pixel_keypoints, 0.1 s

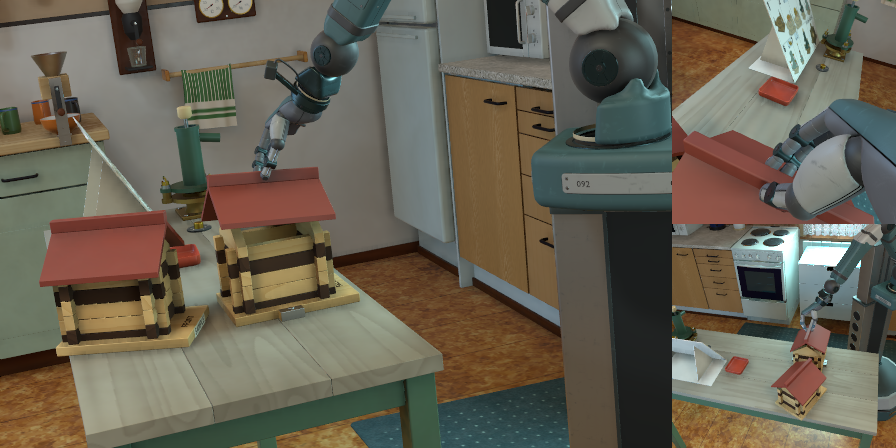R -119 -87 1713, -34 94 -4, -29 -7 95, 11, tips 15 32 124, 23 58 125, 7 59 125. Base. Camera 550, -11 -96 -24

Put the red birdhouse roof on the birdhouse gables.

R452323500429424503426423497t504518494i499489496m499493497 B500500500
